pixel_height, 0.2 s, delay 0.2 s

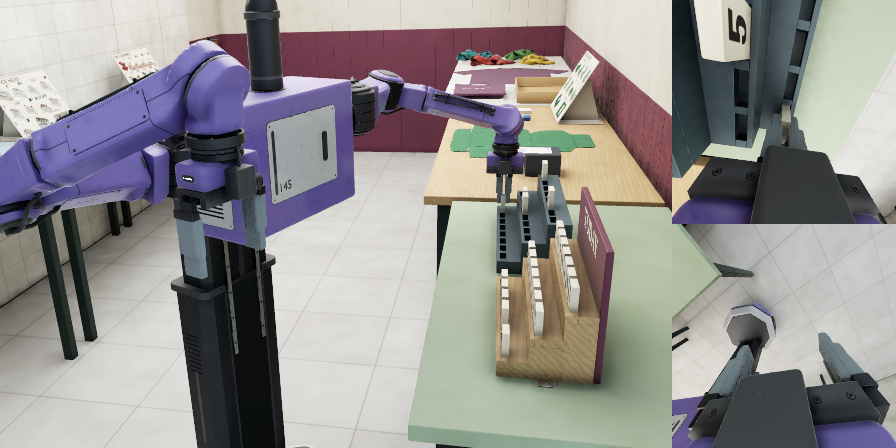R -149 318 786, 0 100 0, -58 0 -81, 94. L 430 584 1762, 0 100 0, -97 0 22, 11. Base. Camera 648, -1 34 94, 100 4 0

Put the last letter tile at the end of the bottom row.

R226251330 L503188103500500500489 B500500500
